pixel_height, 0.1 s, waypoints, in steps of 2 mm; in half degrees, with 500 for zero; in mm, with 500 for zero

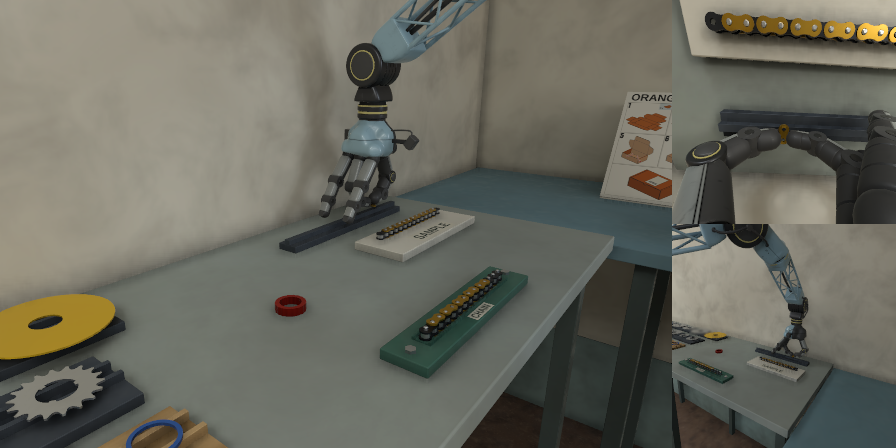R 70 266 993, -1 100 0, -62 0 -78, 6, tips 0 -16 158, 30 113 167, 0 13 160, -30 112 167. Camera 1159, 0 30 95, 100 0 0

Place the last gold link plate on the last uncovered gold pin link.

R371196455499500499494t500502499i500496503m500495498r500494503
